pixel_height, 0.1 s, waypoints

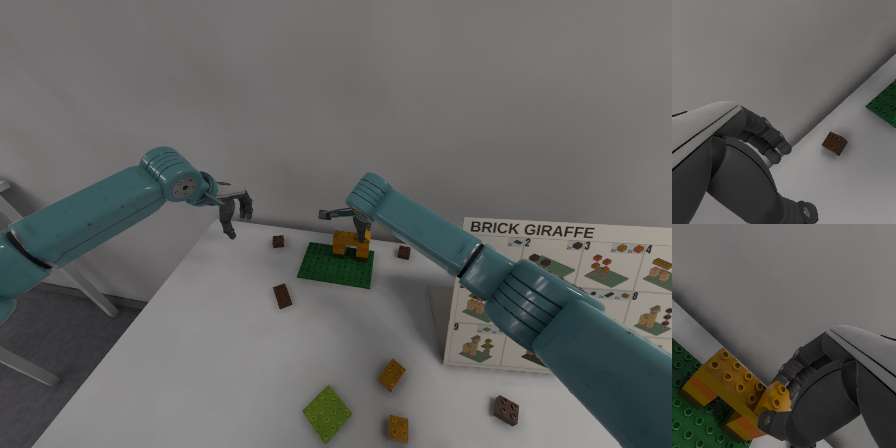R 68 472 495, 3 100 3, 16 -4 99, 25, tips 15 25 124, 21 66 125, 3 66 125. L -229 422 473, -1 100 0, -20 0 -98, 56, tips 15 -11 124, 21 -82 126, 4 -82 126. Base. Head 2 42. Camera 573, 0 67 74, 100 0 0

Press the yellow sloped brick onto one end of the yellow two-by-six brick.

R362235089499500500486t503532488i499478492m501489496 L239222151500500500501t500501500i500500500m500500500 B500500500 E500500
